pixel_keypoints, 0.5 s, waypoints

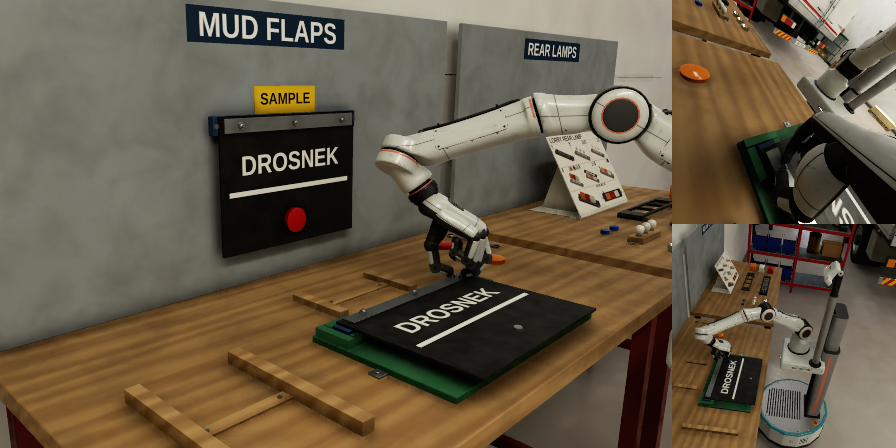R 260 117 1320, -2 97 23, 99 6 -16, 4, tips 25 49 155, 26 84 157, 9 64 90, -13 61 80, -32 59 73. Base. Camera 460, 1 -97 -23

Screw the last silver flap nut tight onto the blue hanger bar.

R623498499615580499624580501t499501500i499500499m500498514r499497509l502497509 B500500500
